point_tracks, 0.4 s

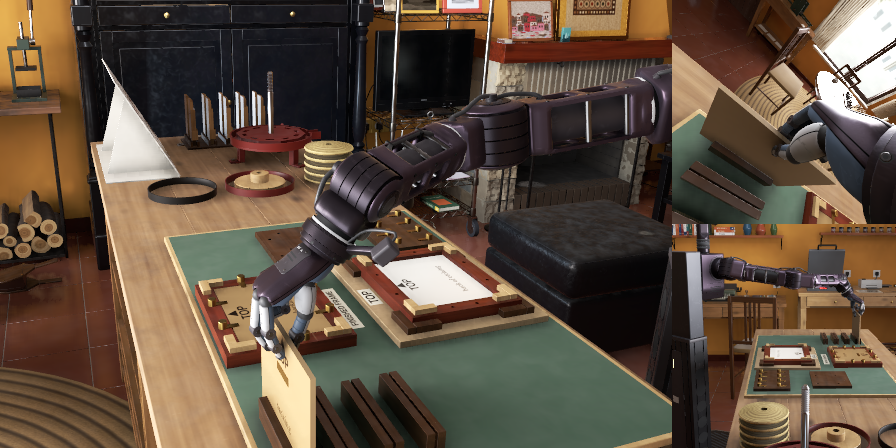R -58 138 812, -2 94 35, -94 10 -33, 1, tips 13 33 105, 20 47 105, 6 47 105, -8 35 48, -18 34 44. Base. Camera 568, 2 -94 -35
0: (283.8, 247.2, 0.770)
1: (293.2, 343.4, 0.815)
2: (275.3, 346.4, 0.808)
3: (0.013, 0.033, 0.105)
4: (0.020, 0.047, 0.105)
5: (0.006, 0.047, 0.105)
6: (-0.008, 0.035, 0.048)
7: (-0.018, 0.034, 0.044)
base: (0.000, 0.000, 0.000)

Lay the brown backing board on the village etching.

0: (283.1, 225.0, 0.761)
1: (292.0, 323.6, 0.806)
2: (274.9, 326.3, 0.800)
3: (0.015, 0.050, 0.098)
4: (0.019, 0.039, 0.103)
5: (0.005, 0.039, 0.102)
6: (-0.009, 0.036, 0.047)
7: (-0.018, 0.035, 0.043)
